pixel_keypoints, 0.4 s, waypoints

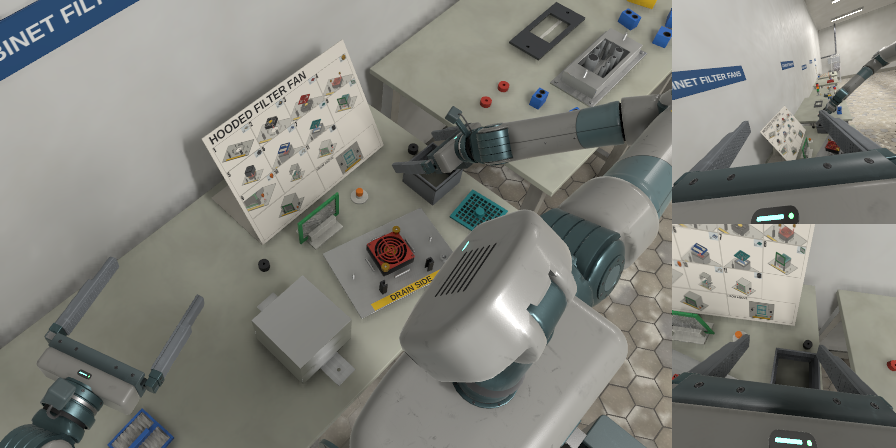R 192 -170 1451, -49 -5 87, 72 -59 37, 126. L -259 89 882, 38 -75 54, 92 38 -13, 128. Camera 1273, -1 -53 -85

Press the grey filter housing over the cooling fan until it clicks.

R630384500574414500615362500 L268701500363622500272562500
